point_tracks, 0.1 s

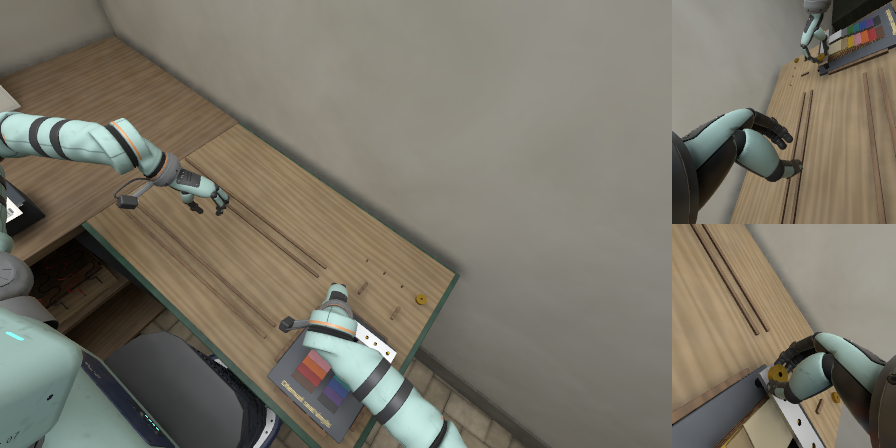R -11 186 682, -12 52 84, 32 -78 53, 19, tips 13 25 104, 20 56 105, 5 56 105. L -276 -31 660, -11 51 85, -99 5 -16, 25, tips 13 -21 104, 20 -58 105, 5 -58 105. Base. Camera 1599, 11 -51 -85
0: (337.0, 287.6, 0.580)
1: (327.3, 314.0, 0.671)
2: (333.0, 298.0, 0.692)
3: (0.013, 0.025, 0.104)
4: (0.020, 0.056, 0.105)
5: (0.005, 0.056, 0.105)
10: (192.1, 172.6, 0.558)
11: (197.0, 209.1, 0.657)
12: (218.7, 208.2, 0.664)
13: (0.013, -0.021, 0.104)
14: (0.020, -0.058, 0.105)
15: (0.005, -0.058, 0.105)
base: (0.000, 0.000, 0.000)

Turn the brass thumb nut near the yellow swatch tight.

0: (337.1, 287.3, 0.580)
1: (326.4, 308.9, 0.676)
2: (334.4, 301.4, 0.687)
3: (0.013, 0.027, 0.103)
4: (0.020, 0.055, 0.104)
5: (0.005, 0.056, 0.104)
10: (192.1, 172.6, 0.558)
11: (197.0, 209.1, 0.656)
12: (218.7, 208.2, 0.664)
